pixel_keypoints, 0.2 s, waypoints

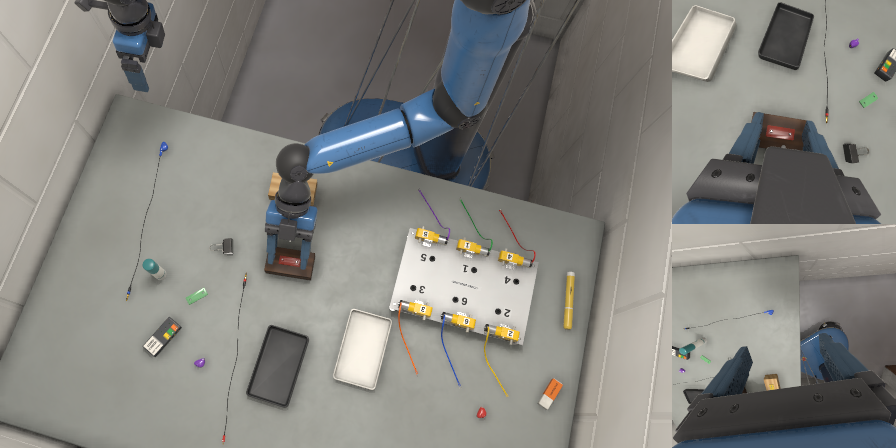R -361 -309 1198, -7 34 94, 15 -92 35, 94. L -99 71 1290, -11 82 56, -99 -16 4, 57. Base. Camera 1322, 0 -29 -96

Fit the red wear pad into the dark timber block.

R298198500 L456463478433532479471541479 B500500500
